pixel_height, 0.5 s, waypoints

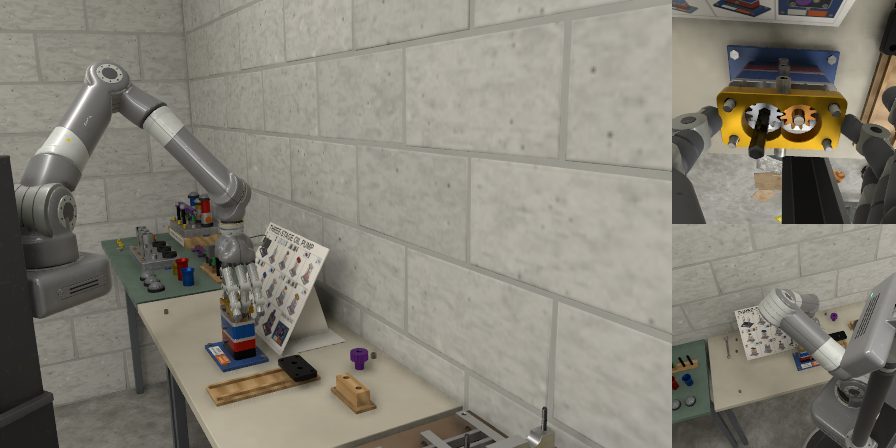R -271 495 1451, -1 100 -1, 46 0 -89, 107, tips 0 -68 176, 30 95 176, 0 62 178, -30 103 173. Base. Camera 645, -1 21 98, 100 3 0

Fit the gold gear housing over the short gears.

R236306131500500500485t500528500i500500500m500460495r500505496 B500500500
